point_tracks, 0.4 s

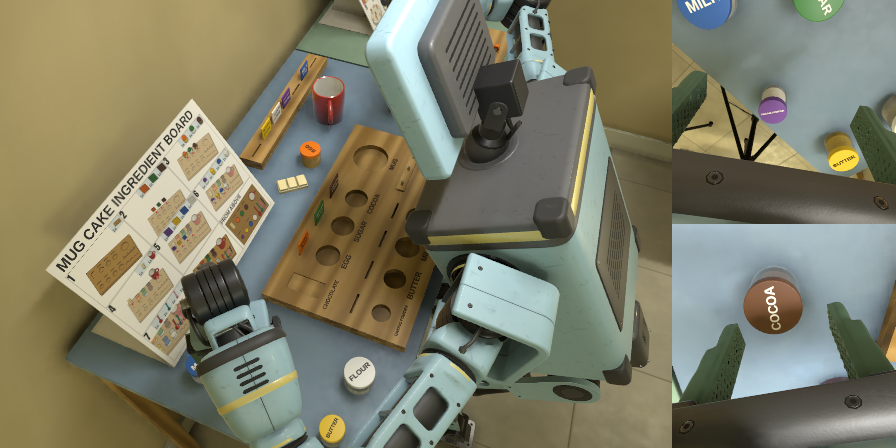R 157 -348 1302, 1 58 81, -16 80 -58, 64. L -152 208 834, 1 58 81, 97 -19 12, 110. Base. Camera 941, -1 -58 -81
0: (401.8, 44.3, 1.204)
1: (398.5, 74.8, 1.326)
2: (395.6, 96.4, 1.277)
10: (227.5, 319.8, 0.737)
11: (280.7, 342.5, 0.842)
12: (200.8, 360.6, 0.826)
base: (0.000, 0.000, 0.000)

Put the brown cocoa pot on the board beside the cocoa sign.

0: (403.7, 42.6, 1.210)
1: (401.5, 72.9, 1.331)
2: (396.0, 94.2, 1.284)
10: (227.4, 319.7, 0.737)
11: (280.6, 342.5, 0.842)
12: (200.7, 360.6, 0.826)
